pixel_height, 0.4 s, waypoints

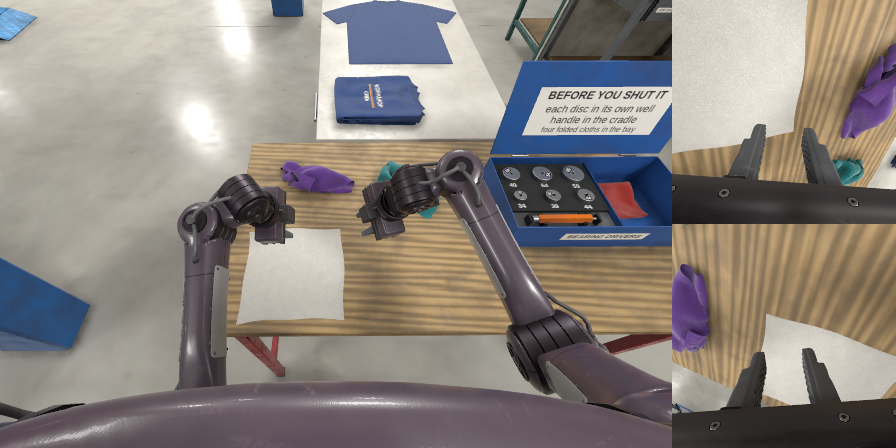R 66 595 399, -31 91 28, 25 36 -90, 34. L -112 597 394, 20 91 35, -1 -36 93, 34. Base. Head 0 56. Camera 749, 0 83 56, 100 0 0

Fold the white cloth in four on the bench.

R342246128498471480500 L287219126493546522500 B500500500
